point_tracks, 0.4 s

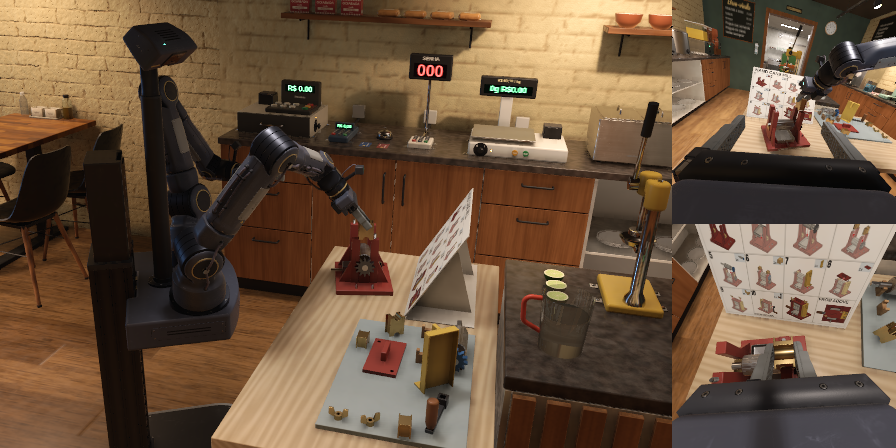R 90 -2 1896, 62 72 29, 2 36 -93, 27. L -199 -138 2056, 94 21 -28, -32 22 -92, 110. Base. Camera 886, 3 -93 -36
0: (340.2, 192.1, 1.861)
1: (365.2, 219.5, 1.918)
2: (366.2, 225.3, 1.874)
10: (238.4, 172.4, 2.089)
11: (263.6, 183.0, 1.996)
12: (280.5, 176.3, 2.116)
base: (0.000, 0.000, 0.000)

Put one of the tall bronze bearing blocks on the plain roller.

0: (339.7, 193.6, 1.863)
1: (365.0, 222.6, 1.907)
2: (365.4, 225.1, 1.889)
10: (238.5, 172.4, 2.089)
11: (263.6, 183.0, 1.996)
12: (280.5, 176.3, 2.116)
base: (0.000, 0.000, 0.001)
